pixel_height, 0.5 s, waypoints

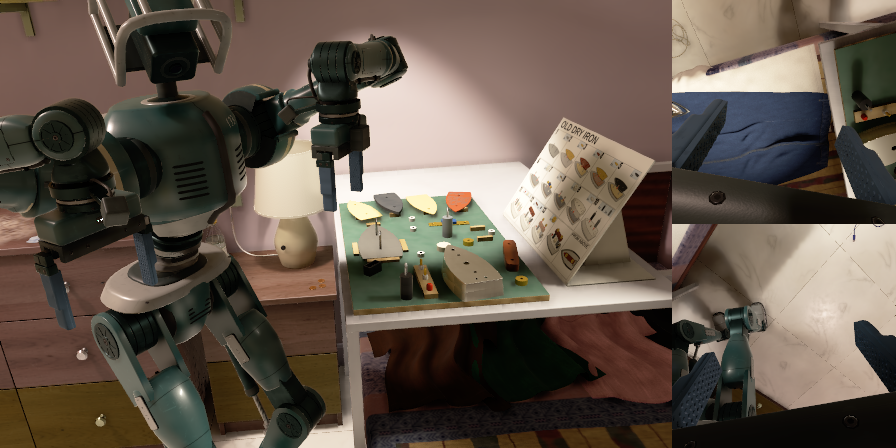R -302 328 616, 0 100 0, -56 0 -83, 110. L -6 304 879, 0 100 0, 44 0 90, 90. Base. Camera 603, -2 38 93, 100 6 0

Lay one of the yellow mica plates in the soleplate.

R109294275500500500500 L373210201500432500500 B500500500
